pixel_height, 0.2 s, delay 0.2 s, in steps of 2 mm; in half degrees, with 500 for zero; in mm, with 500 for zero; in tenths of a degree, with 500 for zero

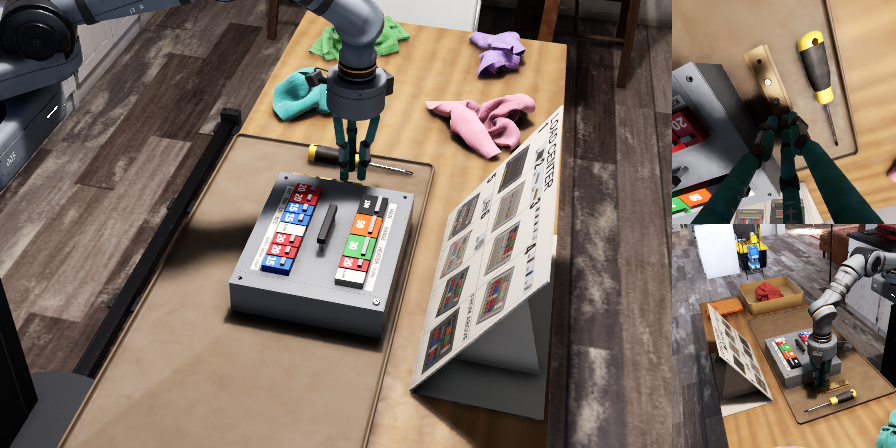R 57 945 1259, 0 100 0, -12 0 99, 20. Base. Camera 1837, 2 65 76, 100 -3 0

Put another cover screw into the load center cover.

R351172443500499500500
